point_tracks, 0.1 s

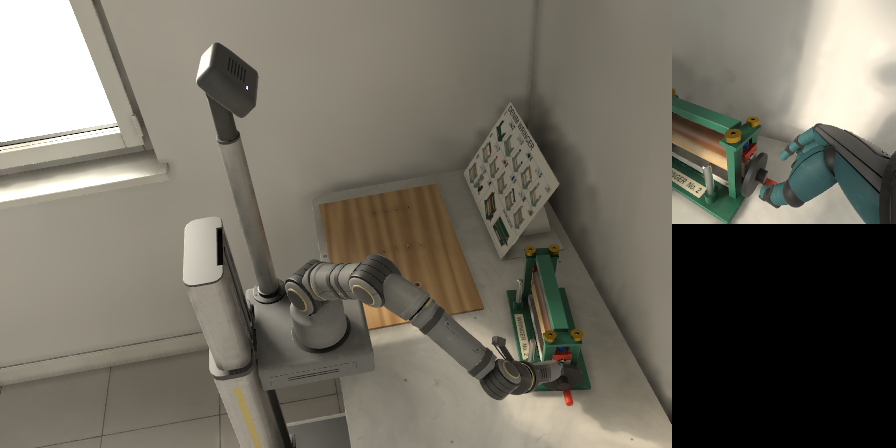R 456 321 1558, 16 20 97, 99 -10 -14, 24, tips 13 14 105, 13 65 106, 5 36 62. Base. Camera 2283, -12 -73 -67
0: (548.8, 368.2, 1.442)
1: (531.1, 368.7, 1.561)
2: (551.8, 367.4, 1.555)
3: (0.013, 0.014, 0.105)
4: (0.013, 0.065, 0.106)
5: (0.005, 0.036, 0.062)
base: (0.000, 0.000, 0.000)

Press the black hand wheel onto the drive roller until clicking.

done
